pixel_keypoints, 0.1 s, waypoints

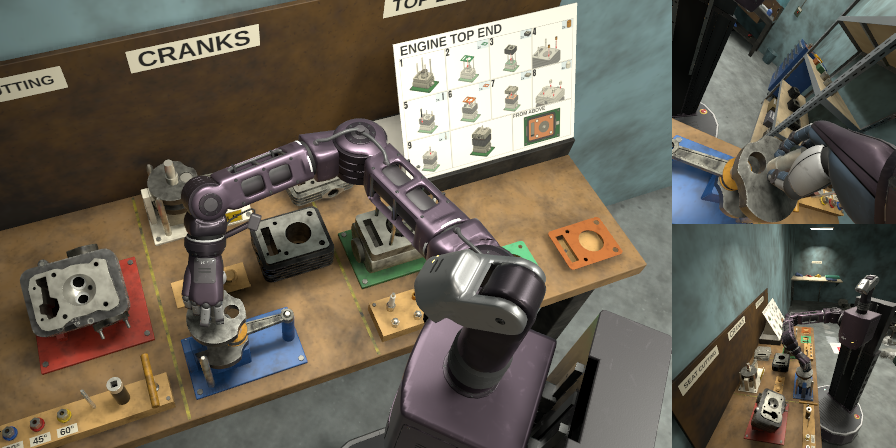R -203 143 1131, -9 59 81, 3 81 -59, 14, tips 17 30 103, 21 57 105, 1 55 103, -8 34 56, -18 33 50. Base. Camera 1210, 4 -56 -83

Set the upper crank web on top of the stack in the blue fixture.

R374573502378622498378637505t502533480i496481494m503484492r500501500l501500500 B500500500
